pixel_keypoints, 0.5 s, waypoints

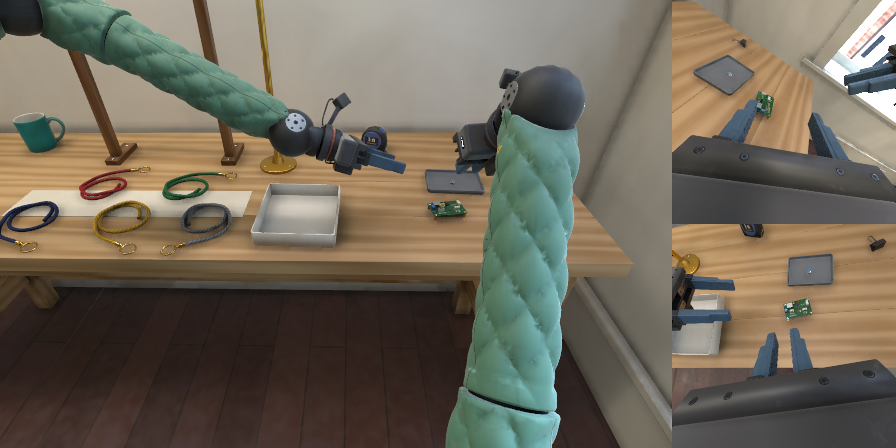R 229 -100 667, -8 21 97, 99 -8 10, 18. L 114 -122 773, 95 23 22, 13 35 -93, 70. Camera 514, -2 -80 -61

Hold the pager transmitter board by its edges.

R641370676608423640625421640 L526404521581452554568420535
